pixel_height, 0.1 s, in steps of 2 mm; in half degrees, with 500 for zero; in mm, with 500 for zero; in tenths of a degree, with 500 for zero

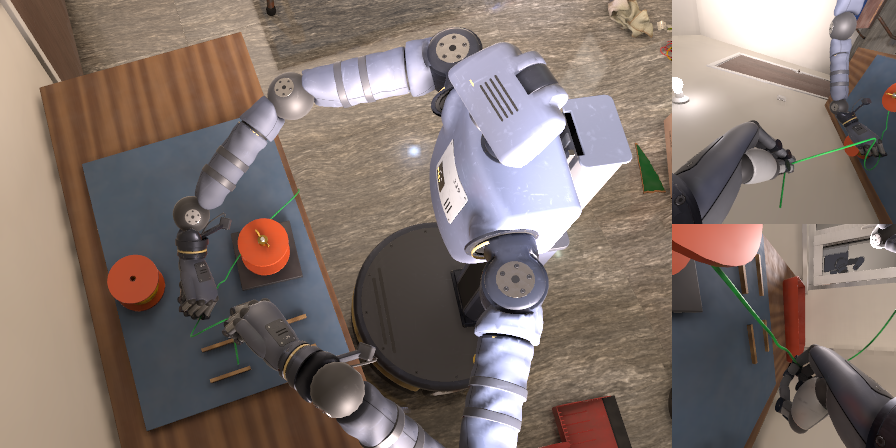R -296 1456 364, -50 70 -50, 66 -7 -75, 0, tips 17 41 106, 20 50 108, 6 45 63, -10 43 56, -22 42 51. L -141 1081 244, -67 74 4, 33 34 -88, 0, tips 16 -44 125, 24 -51 126, 7 -48 126, -10 -43 56, -22 -42 51. Base. Camera 2355, 1 93 36, 100 -1 0

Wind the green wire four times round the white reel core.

R198334450502494500501t503519487i504482486m500500501r500500500l500500500 L242348633501499499500t502475490i496514495m498512493r500500500l501501500 B500500500
